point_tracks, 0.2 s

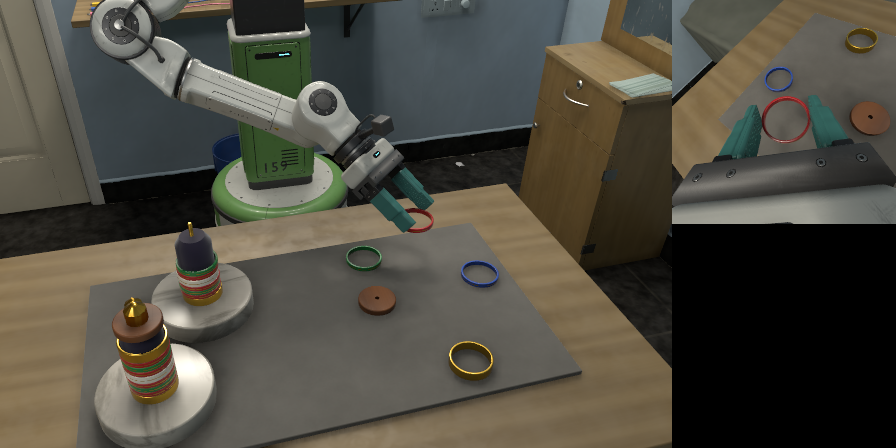R 126 -20 1000, 69 72 0, -52 50 -69, 58. Base. Camera 669, -1 -81 -58
0: (361.7, 156.6, 1.000)
1: (423.8, 199.2, 1.027)
2: (402.4, 223.0, 0.973)
base: (0.000, 0.000, 0.000)

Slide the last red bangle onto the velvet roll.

0: (334.0, 148.9, 0.979)
1: (396.4, 197.0, 0.995)
2: (369.8, 218.2, 0.949)
